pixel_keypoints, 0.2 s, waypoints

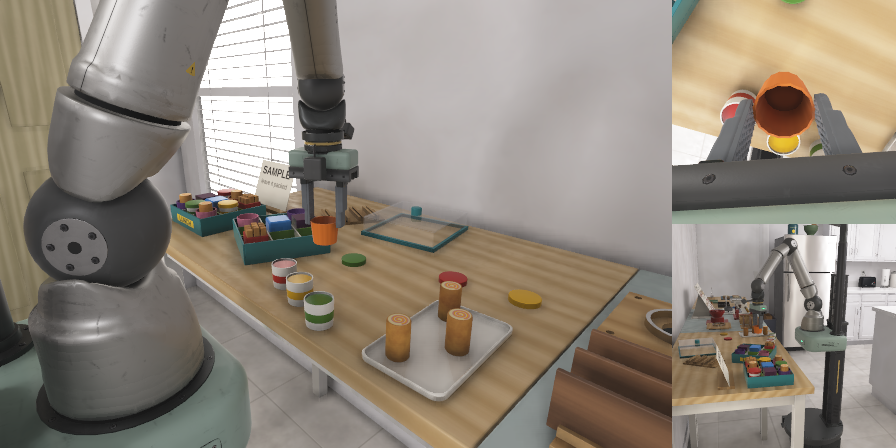R -20 -10 723, 2 95 32, 92 11 -37, 48. Base. Camera 339, -1 -95 -31

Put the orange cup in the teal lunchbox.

R469376558457470553487475558 B500500500
